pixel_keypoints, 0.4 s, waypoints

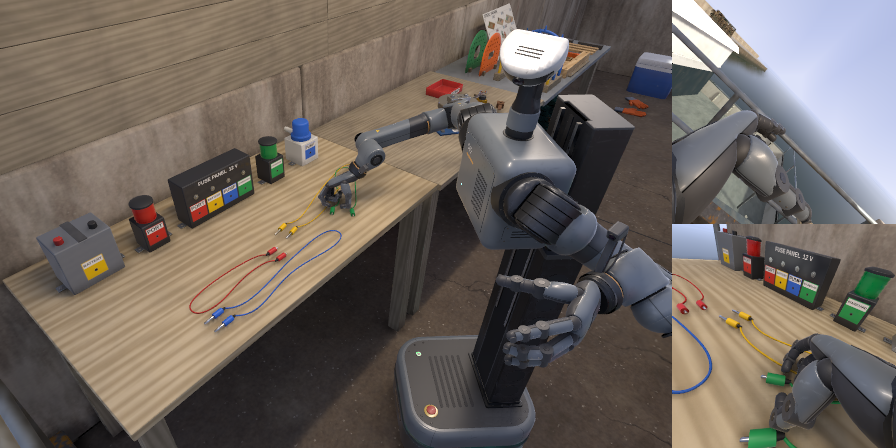R -3 -55 1514, -9 97 24, -96 -15 25, 17, tips 17 22 107, 26 68 109, 6 44 75, -13 40 67. L 251 124 640, -98 -3 20, 17 -60 78, 96, tips 17 13 122, 29 -106 123, 6 -107 125, -18 -107 121. Base. Camera 898, 0 -79 -61

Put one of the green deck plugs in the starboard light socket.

R501423500502476501494473499t501508498i500492497m500500497r500500498 L763634500 B500500500
